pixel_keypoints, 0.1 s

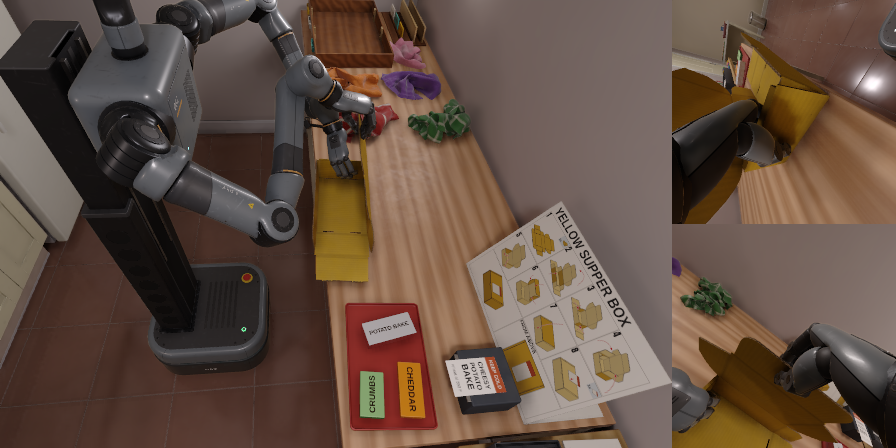R 66 -255 1041, 16 59 79, 98 -18 -7, 0, tips 17 38 123, 24 53 124, 6 51 124, -13 50 120. L 37 -181 1288, 46 49 74, 2 -84 54, 4, tips 17 -48 121, 26 -69 124, 6 -68 123, -14 -67 120. Base. Camera 1743, 6 -62 -78

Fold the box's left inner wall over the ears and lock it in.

R518300502519359502529356502t504528487i499487495m500492496r500499499 L494385498510415500510420504t504480490i499512497m500504499r500502500
